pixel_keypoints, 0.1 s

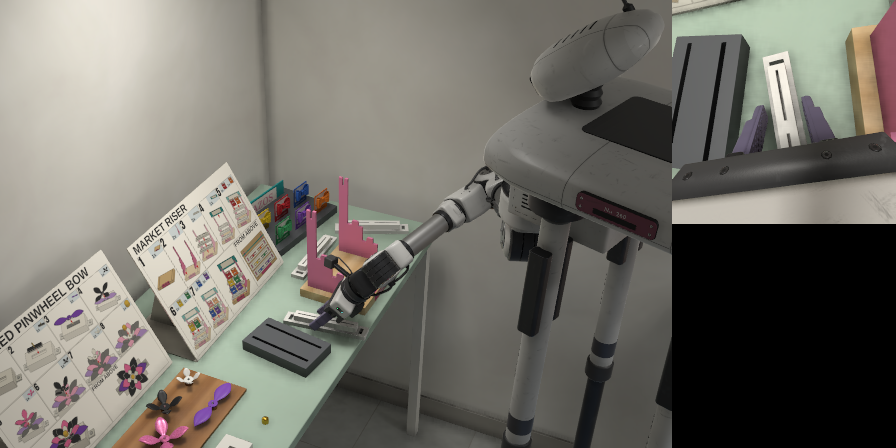R -39 219 2081, -61 54 58, 31 -51 80, 44. Base. Camera 2113, 0 -84 -54

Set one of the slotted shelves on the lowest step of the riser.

R514601500481643508484633492
